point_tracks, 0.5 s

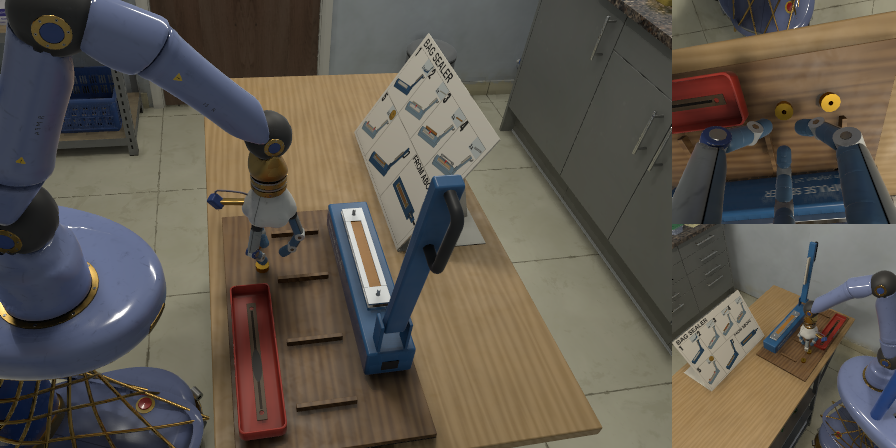R -120 47 1039, -7 73 68, 47 -58 67, 30, tips 0 -24 146, 20 11 145, -20 12 145. Base. Camera 818, 7 -73 -68
0: (268.2, 199.1, 0.957)
1: (261.6, 257.4, 1.022)
2: (276.6, 240.5, 1.056)
3: (0.000, -0.024, 0.146)
4: (0.020, 0.011, 0.145)
5: (-0.020, 0.012, 0.145)
base: (0.000, 0.000, 0.000)

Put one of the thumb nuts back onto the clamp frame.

0: (260.8, 201.4, 0.963)
1: (254.4, 260.5, 1.026)
2: (269.1, 241.5, 1.063)
3: (0.000, -0.025, 0.147)
4: (0.022, 0.013, 0.147)
5: (-0.022, 0.012, 0.147)
